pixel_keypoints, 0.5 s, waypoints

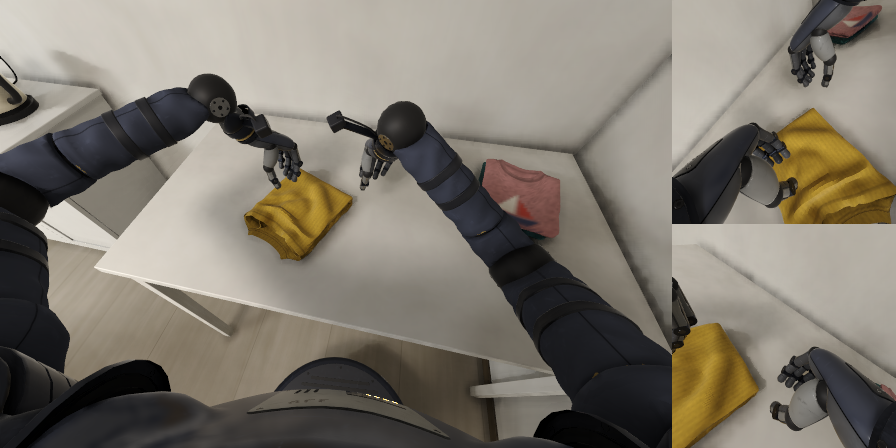R 67 -108 602, -17 63 76, 15 -75 65, 28, tips 15 25 124, 21 69 125, 4 69 125, -12 69 122, -28 71 109. L -119 -104 593, 1 75 66, -67 49 -55, 29, tips 15 -25 124, 21 -69 125, 4 -69 125, -12 -70 121, -28 -72 109. Base. Head 6 54. Camera 534, 0 -58 -81

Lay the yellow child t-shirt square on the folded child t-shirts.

R525380578505448564513430568t500500500i500501500m500500500r500500500l500500500 L456339675458413649473401648t500500500i500500500m500500500r500500500l500500500
